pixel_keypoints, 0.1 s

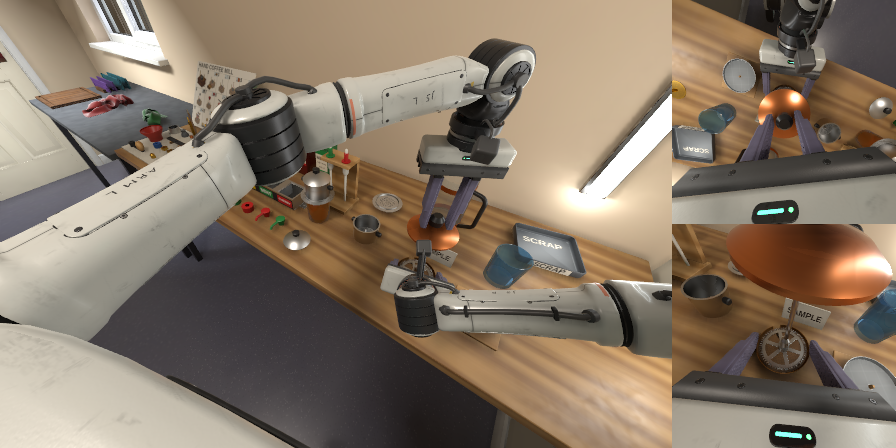R 200 116 608, 30 -4 95, 92 27 -28, 94. L 201 -6 487, 0 71 70, -99 -8 8, 39. Base. Camera 530, 0 -72 -70

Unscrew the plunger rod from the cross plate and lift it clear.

R579589503558559500600580505 L621415500591490505608498495
